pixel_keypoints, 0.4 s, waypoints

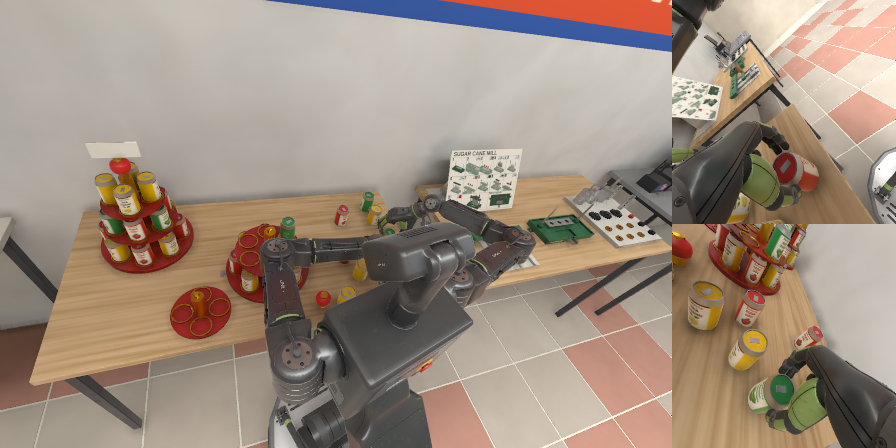R 218 35 1259, -17 67 72, -95 -30 5, 53, tips 15 12 124, 23 80 125, 6 81 125, -10 40 66, -21 39 60. L 191 207 1091, -17 68 71, -95 8 -31, 53, tips 15 -13 124, 24 -80 125, 6 -81 125, -10 -40 66, -22 -39 60. Base. Camera 972, 17 -68 -71

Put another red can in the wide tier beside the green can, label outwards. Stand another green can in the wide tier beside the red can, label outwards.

R561484511558518510544512510t500502500i500498500m500493500r500500498l500500500 L562561513544592513559588510t500498500i500505501m500507500r500500500l500500500 B500501500
